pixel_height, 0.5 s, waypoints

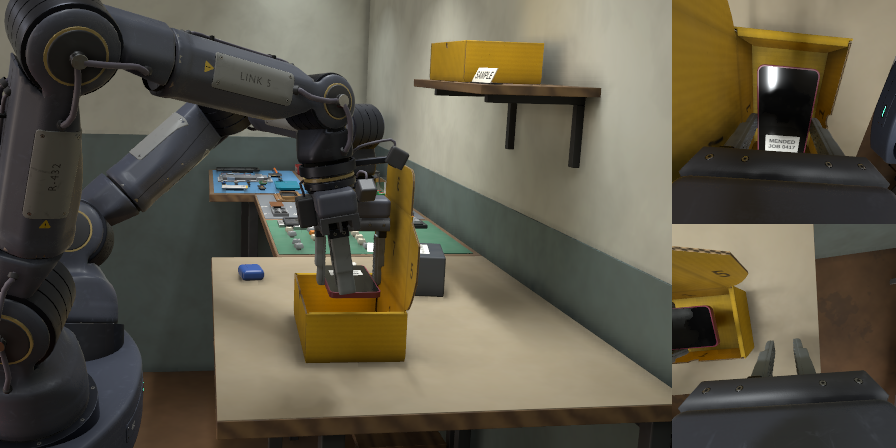R 19 262 986, 17 98 2, 12 0 -99, 26. L 29 308 1184, 0 100 0, -99 0 -12, 74. Base. Camera 404, 1 19 98, 100 -3 0

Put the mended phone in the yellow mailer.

L347308044500500500492
